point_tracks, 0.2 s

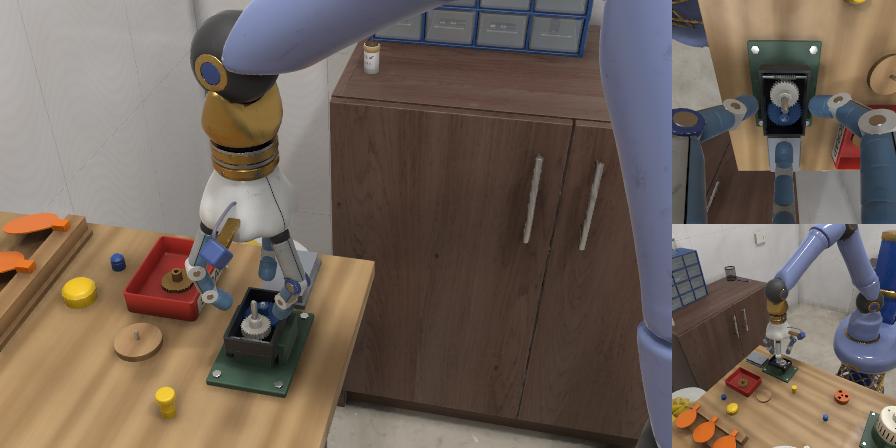R -79 66 772, 1 80 59, -74 -40 55, 50, tips 0 -34 147, 29 16 147, -28 16 147. Camera 600, -1 -80 -60
0: (247.5, 189.9, 0.700)
1: (280.6, 304.7, 0.753)
2: (233.1, 273.6, 0.791)
3: (0.000, -0.034, 0.147)
4: (0.029, 0.016, 0.147)
5: (-0.028, 0.016, 0.147)

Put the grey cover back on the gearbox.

0: (259.8, 163.3, 0.730)
1: (299.6, 281.0, 0.775)
2: (236.9, 242.2, 0.828)
3: (0.000, -0.046, 0.147)
4: (0.039, 0.023, 0.147)
5: (-0.040, 0.023, 0.147)
